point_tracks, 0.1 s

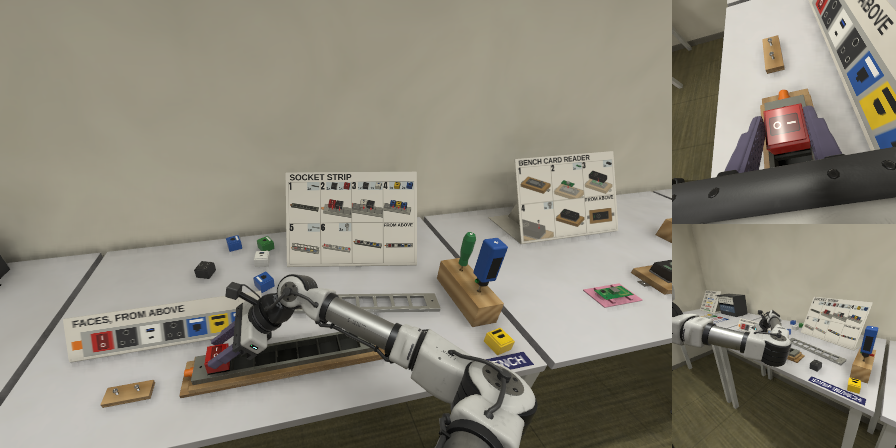R -249 268 649, -78 60 18, -21 -51 83, 43. Base. Camera 646, 0 -85 -53
0: (258.3, 319.4, 0.628)
1: (214.4, 363.9, 0.623)
2: (217.8, 338.2, 0.676)
base: (0.000, 0.000, 0.000)

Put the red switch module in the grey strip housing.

0: (258.8, 320.4, 0.630)
1: (215.3, 362.7, 0.629)
2: (218.2, 340.9, 0.673)
